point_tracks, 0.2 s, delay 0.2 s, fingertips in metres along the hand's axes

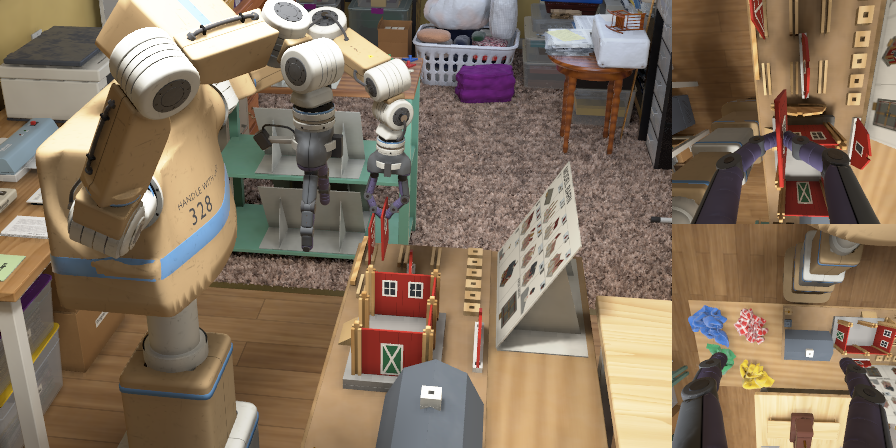R -29 -9 1418, 1 89 46, 16 -46 88, 126, tips 0 -74 146, 0 74 147. L 109 -25 2065, -3 88 47, 99 10 -12, 0, tips 0 5 145, 0 -10 146. Base. Camera 1181, -1 -89 -46
0: (313.6, 142.1, 1.363)
1: (306.3, 240.0, 1.354)
2: (323.8, 195.6, 1.482)
3 thumb: (0.000, -0.074, 0.146)
4 index: (0.000, 0.074, 0.147)
10: (388.4, 161.2, 2.008)
11: (389.7, 212.1, 2.064)
12: (380.5, 211.2, 2.066)
13 thumb: (0.000, 0.005, 0.145)
14 index: (0.000, -0.010, 0.146)
base: (0.000, 0.000, 0.000)

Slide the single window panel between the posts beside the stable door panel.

0: (313.4, 142.5, 1.362)
1: (306.2, 240.4, 1.354)
2: (323.7, 195.9, 1.482)
10: (378.7, 171.1, 1.913)
11: (379.7, 224.4, 1.968)
12: (370.1, 223.4, 1.970)
13 thumb: (0.000, -0.015, 0.133)
14 index: (0.000, 0.021, 0.126)
